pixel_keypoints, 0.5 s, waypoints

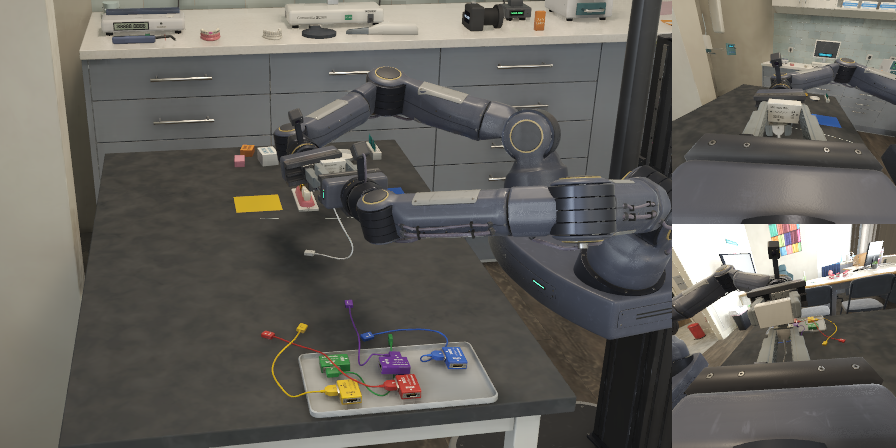R -14 -73 1693, 34 39 -86, -94 23 -26, 18. L -4 -99 1669, -34 -39 86, 94 -13 31, 45. Camera 1616, 1 -91 -41

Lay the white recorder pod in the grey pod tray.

R472406499499435498489438500 L519455498511417498482422500
